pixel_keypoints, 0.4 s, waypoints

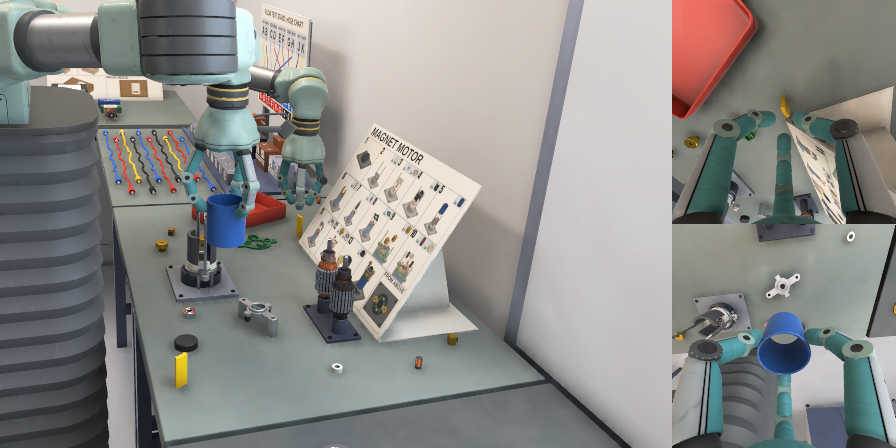R -167 -32 1054, -7 93 36, -26 33 -91, 54, tips 0 -35 147, 31 17 147, -30 18 147. L -77 -52 1498, -8 93 36, 86 -11 49, 24, tips 0 20 147, 17 -10 146, -17 -10 147. Base. Camera 1378, 8 -93 -36

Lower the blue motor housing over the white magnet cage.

R375302579381404568368418584t500511497i486493495m513491495 L467383500473461501453464499i500500500m499499500 B500500500
